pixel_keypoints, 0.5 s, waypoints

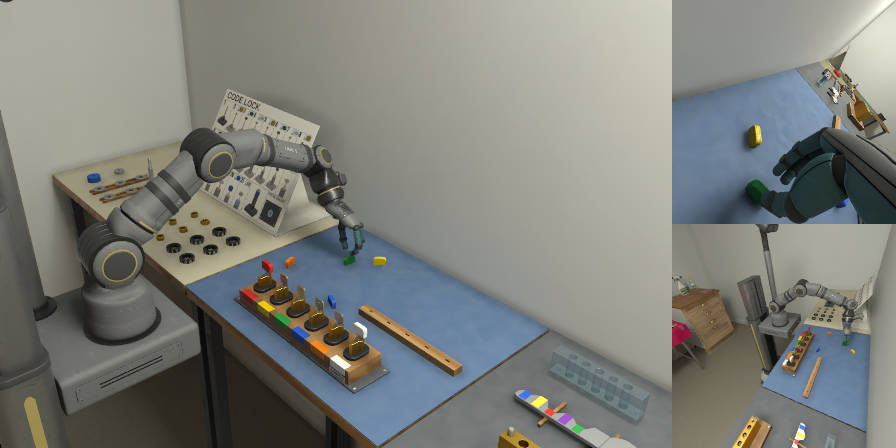R 33 55 1568, -1 88 47, 68 35 -65, 18, tips 13 24 104, 17 55 105, 4 55 105. Base. Camera 823, 1 -88 -47

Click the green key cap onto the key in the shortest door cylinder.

R514480508507543508519552508t500500500i500500500m500500500 B500500500
